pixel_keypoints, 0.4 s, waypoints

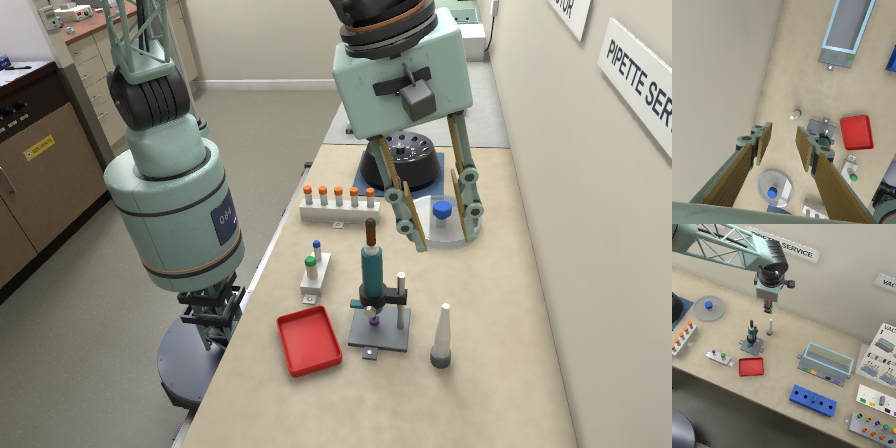R 133 1 556, 34 75 58, -94 23 24, 49. Base. Camera 622, -8 -79 -61

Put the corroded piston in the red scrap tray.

R542335492604452468555458512 B500500500
